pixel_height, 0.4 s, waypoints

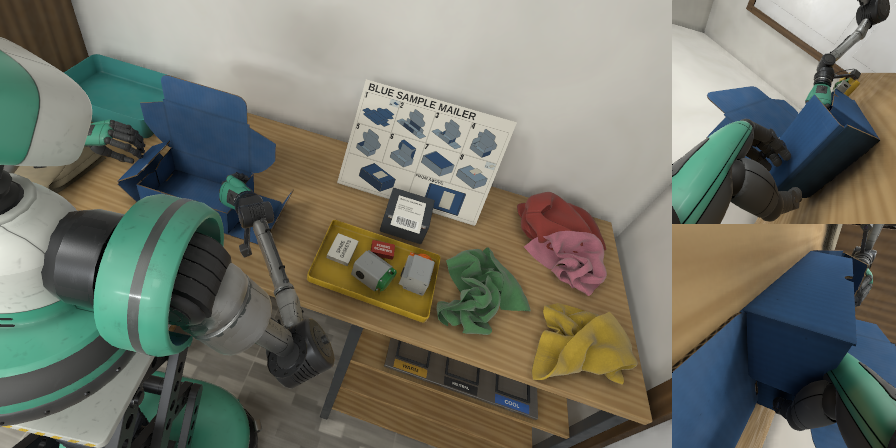R -132 817 802, 27 52 81, -96 5 28, 0, tips 14 40 124, 22 53 125, 4 52 125, -12 50 121, -27 49 109. L -431 780 861, 74 66 14, -67 71 21, 35, tips 15 -21 124, 21 -72 125, 4 -72 125, -13 -72 122, -28 -74 109. Base. Camera 854, 10 75 66, 99 -14 0

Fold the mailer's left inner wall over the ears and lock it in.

R246195026502500499500t504521491i499489495m501495497r500497499l500500500 L146155083510488493499t500499500i500500500m499500500r500500500l500500500 B500500500
